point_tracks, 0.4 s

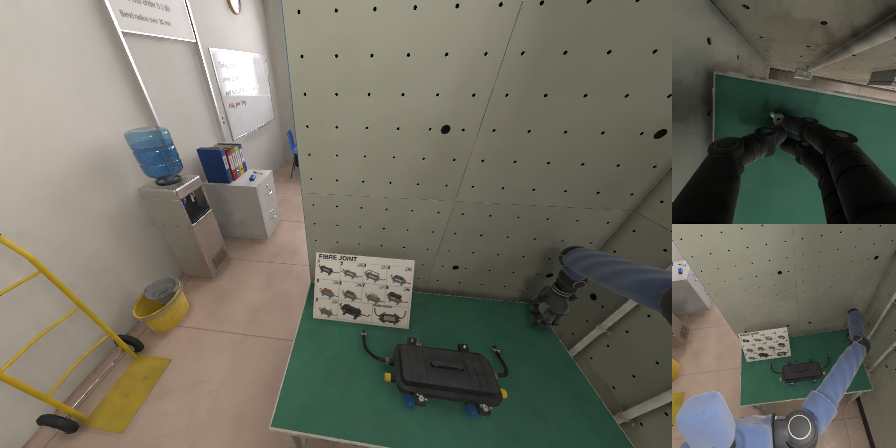R 875 413 976, 1 82 57, -2 57 -82, 0, tips 0 -8 176, 15 7 178, -15 5 176. Base. Camera 929, -1 -82 -57
0: (550.7, 300.5, 0.908)
1: (534.2, 315.6, 0.984)
2: (537.5, 319.8, 0.968)
3: (0.000, -0.008, 0.176)
4: (0.015, 0.007, 0.178)
5: (-0.015, 0.005, 0.176)
base: (0.000, 0.000, 0.000)

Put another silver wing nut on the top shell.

0: (547.5, 297.3, 0.883)
1: (531.0, 313.0, 0.960)
2: (533.7, 317.3, 0.943)
3: (0.000, 0.001, 0.172)
4: (0.015, -0.002, 0.174)
5: (-0.015, 0.001, 0.174)
